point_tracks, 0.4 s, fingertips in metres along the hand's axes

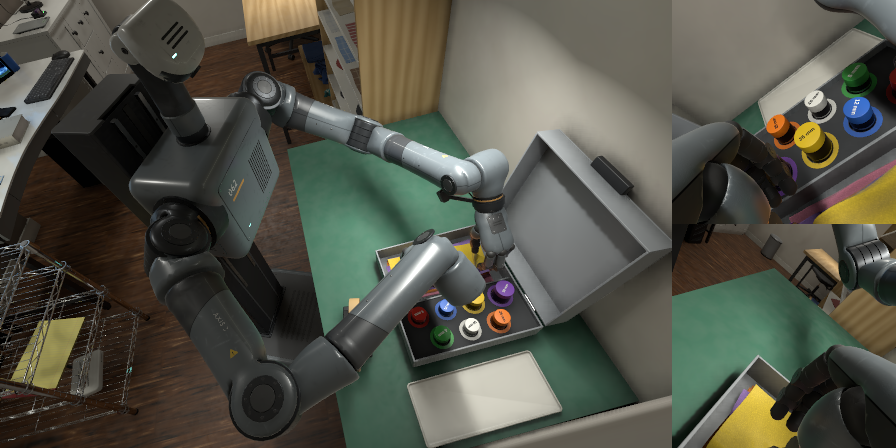R 184 120 793, 11 53 84, -28 -80 54, 24, tips 17 26 124, 25 67 125, 6 67 125, -13 40 67. L 343 77 798, 11 53 84, -29 -79 53, 24, tips 17 -26 124, 25 -67 124, 6 -67 125, -13 -40 67. Base. Camera 1599, -13 -58 -80
0: (417.8, 250.6, 0.692)
1: (416.8, 282.2, 0.781)
2: (409.2, 265.8, 0.805)
3 thumb: (0.017, 0.026, 0.124)
4 index: (0.025, 0.067, 0.125)
5 middle: (0.006, 0.067, 0.125)
6 ring: (-0.013, 0.040, 0.067)
10: (493.6, 229.6, 0.697)
11: (474.4, 247.6, 0.810)
12: (484.1, 263.3, 0.786)
13 thumb: (0.017, -0.026, 0.124)
14 index: (0.025, -0.067, 0.124)
15 middle: (0.006, -0.067, 0.125)
16 ring: (-0.013, -0.040, 0.067)
base: (0.000, 0.000, 0.000)

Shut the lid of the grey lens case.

0: (416.9, 249.4, 0.673)
1: (415.7, 281.9, 0.762)
2: (408.6, 265.0, 0.786)
4 index: (0.026, 0.067, 0.125)
10: (489.5, 224.0, 0.710)
11: (471.4, 243.9, 0.821)
12: (480.4, 257.3, 0.800)
13 thumb: (0.017, -0.031, 0.123)
14 index: (0.025, -0.066, 0.124)
15 middle: (0.006, -0.065, 0.124)
